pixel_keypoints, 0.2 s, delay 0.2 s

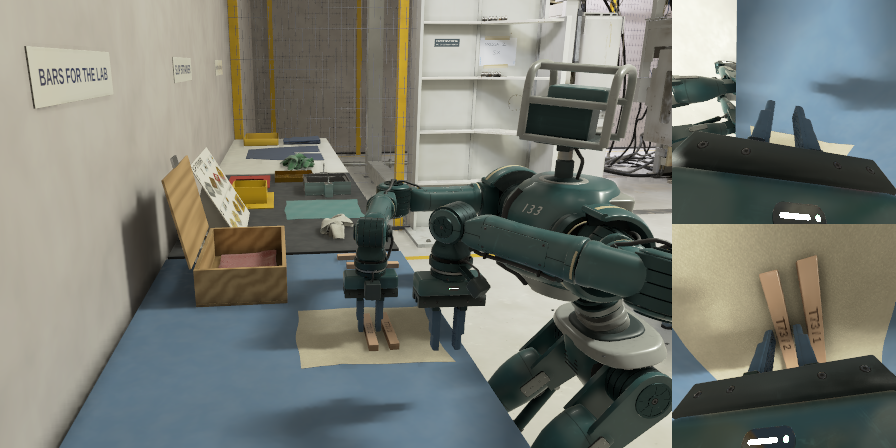R 72 217 1202, 0 96 28, 100 -2 7, 26. L 185 199 945, -1 96 27, -100 2 -9, 26. Base. Camera 563, 0 -96 -28

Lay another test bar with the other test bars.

R533538524519614525544615520 L612574500
